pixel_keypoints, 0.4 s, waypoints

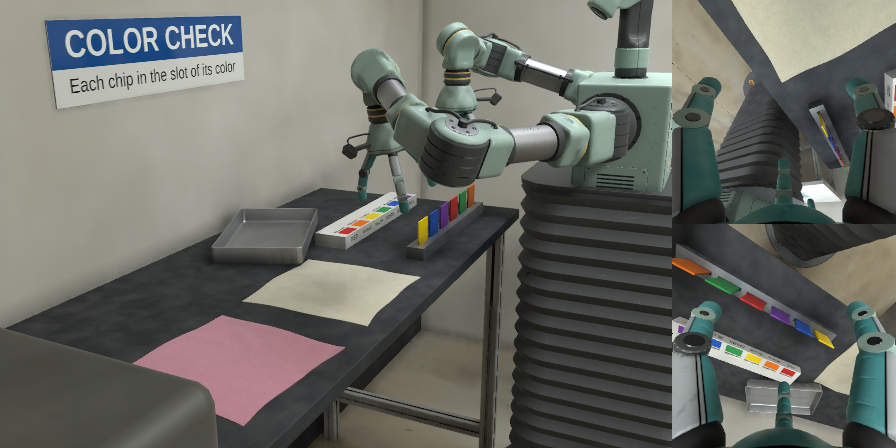R 275 -170 1642, 3 96 28, -48 26 -84, 142, tips 0 -82 147, 71 41 147, -71 41 147. L 123 -59 1393, 21 92 33, -86 2 51, 142, tips 0 82 147, 71 -41 147, -71 -41 147. Base. Camera 522, -2 -96 -28

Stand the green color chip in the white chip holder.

R619311500 L549350522514435517588444522 B500500500
